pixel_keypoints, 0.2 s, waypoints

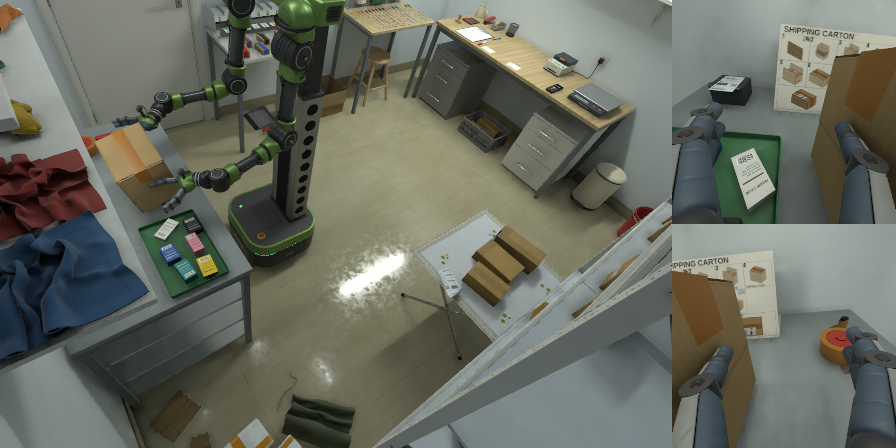R -938 -400 1628, -80 51 -30, -59 -69 42, 124, tips 0 -68 148, 12 74 146, -12 74 147. L -690 -111 1452, -81 51 -29, -58 -69 43, 124, tips 0 68 148, 12 -74 147, -12 -74 147. Base. Camera 1333, 16 -61 -77

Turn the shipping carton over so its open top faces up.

R307332471293375492282343497t500484493i500499500m500500500 L346422467316433495331472492t500516493i500501501m500501501 B500500500
